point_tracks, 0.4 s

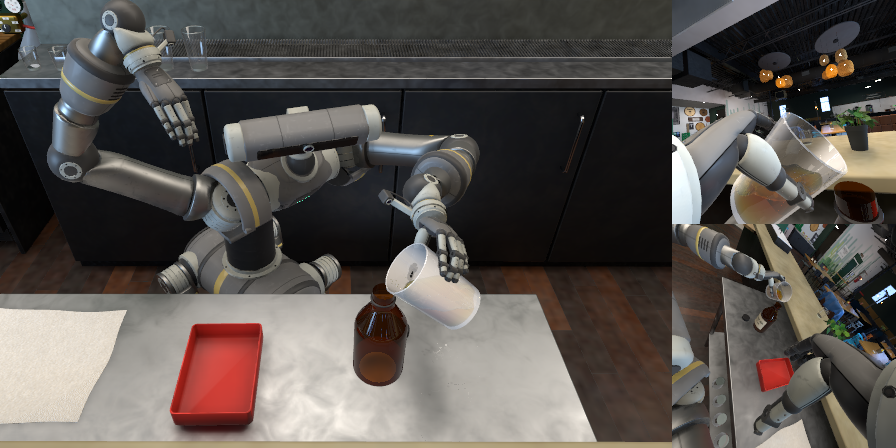R -294 -179 963, 0 78 62, 70 44 -55, 81, tips 13 -10 103, 18 89 104, 3 90 105, -11 90 102, -24 88 86. L 149 82 847, -29 91 -30, -46 14 88, 81, tips 12 11 103, 17 -89 104, 3 -85 106, -11 -84 104, -23 -88 85. Camera 838, 0 -78 -62
0: (164.1, 64.7, 0.889)
1: (163.4, 118.3, 0.991)
2: (192.2, 136.7, 0.936)
3: (0.013, -0.010, 0.103)
4: (0.018, 0.089, 0.104)
5: (0.003, 0.090, 0.105)
6: (-0.011, 0.090, 0.102)
7: (-0.024, 0.088, 0.086)
10: (442.1, 206.7, 0.883)
11: (407.8, 274.4, 0.891)
12: (445.5, 270.9, 0.803)
13: (0.012, 0.011, 0.103)
14: (0.017, -0.089, 0.104)
15: (0.003, -0.085, 0.106)
16: (-0.011, -0.084, 0.104)
17: (-0.023, -0.088, 0.085)

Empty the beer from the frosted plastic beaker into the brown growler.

0: (164.1, 64.6, 0.889)
1: (163.3, 118.3, 0.991)
2: (192.2, 136.6, 0.936)
10: (450.8, 214.9, 0.873)
11: (410.0, 278.8, 0.876)
12: (442.0, 276.7, 0.795)
13: (0.012, -0.018, 0.107)
14: (0.017, -0.080, 0.107)
15: (0.003, -0.072, 0.106)
16: (-0.011, -0.082, 0.104)
17: (-0.023, -0.087, 0.086)
